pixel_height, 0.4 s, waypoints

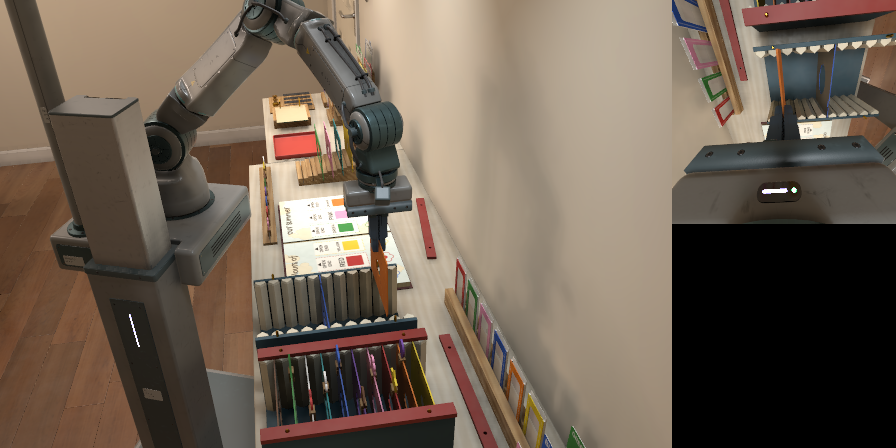R 43 608 928, 0 100 0, -99 0 -13, 1. Base. Camera 847, -3 52 85, 100 5 0

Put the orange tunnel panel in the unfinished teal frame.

R377273171500500499499
